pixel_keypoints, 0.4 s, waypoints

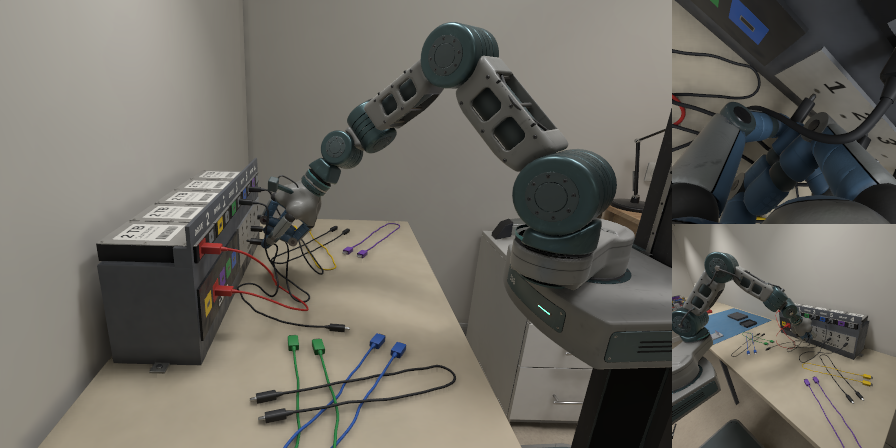R -151 41 923, -63 73 26, 3 -32 95, 0, tips 0 -3 153, -23 0 95, 0 11 154, 16 0 125. Base. Camera 434, 3 -94 -33

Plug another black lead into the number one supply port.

R459461497429527500431523500t500510493i499500503m500485491r504500495 B500500500
